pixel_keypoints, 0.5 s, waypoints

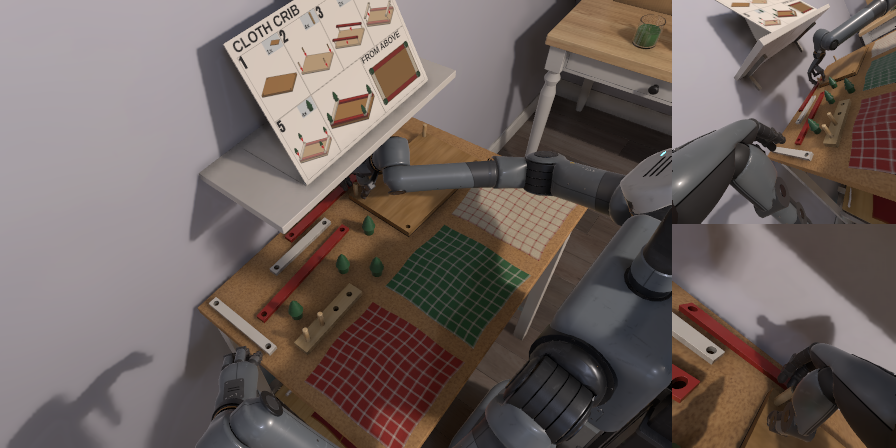R 54 -96 1388, 3 60 80, -76 -50 40, 40, tips 17 18 123, 26 75 124, 6 75 125, -13 40 66. L -152 309 947, 5 41 91, 19 89 -41, 96, tips 17 13 122, 29 -106 123, 6 -107 125, -18 -107 121. Base. Camera 1058, -9 -63 -77

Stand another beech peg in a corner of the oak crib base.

R534400455538453465518432461t500499500i500501500m500500500r500500500 L405729500 B500500500
